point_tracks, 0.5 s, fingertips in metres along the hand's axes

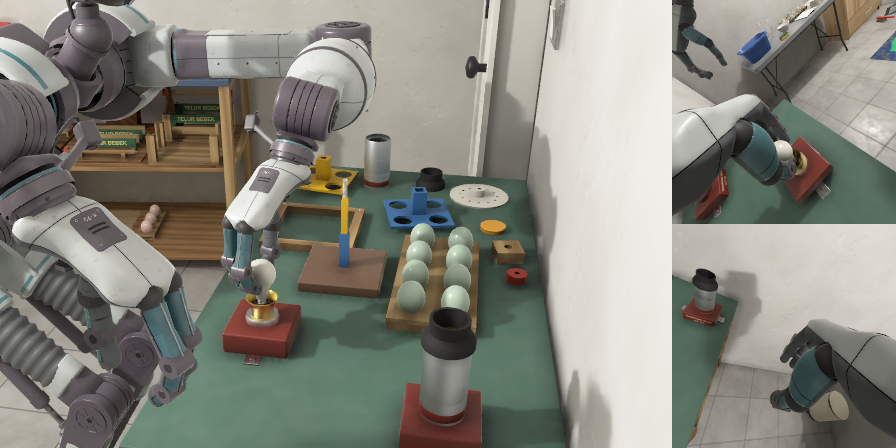R -186 132 685, -1 90 44, 86 23 -45, 56, tips 21 20 153, 30 96 155, 6 96 155. L -117 71 1075, 0 90 44, 48 -39 79, 35, tips 23 -29 153, 30 -83 155, 5 -86 154. Camera 660, 1 -89 -45
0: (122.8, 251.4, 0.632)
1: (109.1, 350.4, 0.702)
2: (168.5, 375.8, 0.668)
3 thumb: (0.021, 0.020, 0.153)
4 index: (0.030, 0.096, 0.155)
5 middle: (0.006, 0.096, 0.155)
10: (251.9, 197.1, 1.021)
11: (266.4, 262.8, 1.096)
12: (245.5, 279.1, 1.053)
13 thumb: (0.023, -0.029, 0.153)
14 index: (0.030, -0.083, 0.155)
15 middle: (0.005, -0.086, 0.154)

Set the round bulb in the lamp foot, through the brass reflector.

0: (123.7, 252.3, 0.632)
1: (109.9, 351.1, 0.702)
2: (169.1, 376.6, 0.668)
5 middle: (0.006, 0.097, 0.155)
10: (256.4, 197.2, 1.025)
11: (273.0, 269.8, 1.081)
12: (246.4, 271.3, 1.076)
13 thumb: (0.021, -0.047, 0.149)
14 index: (0.029, -0.071, 0.152)
15 middle: (0.006, -0.079, 0.153)
